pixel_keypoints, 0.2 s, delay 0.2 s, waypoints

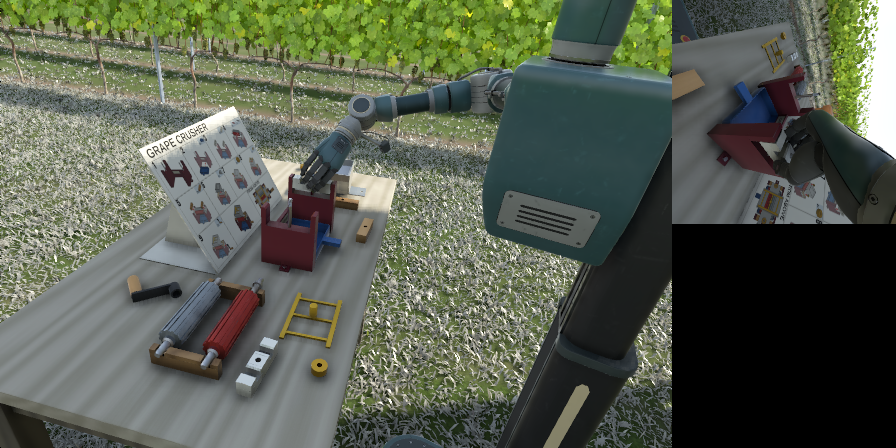R -54 -103 1039, -60 65 47, -16 47 -87, 21, tips 13 29 124, 20 65 125, 4 65 125, -13 64 122, -28 62 109. Base. Camera 1325, 8 -87 -48

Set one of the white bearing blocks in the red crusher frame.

R505395505479442499477448511t501522493i500488496m501494498r500496499 B500500500
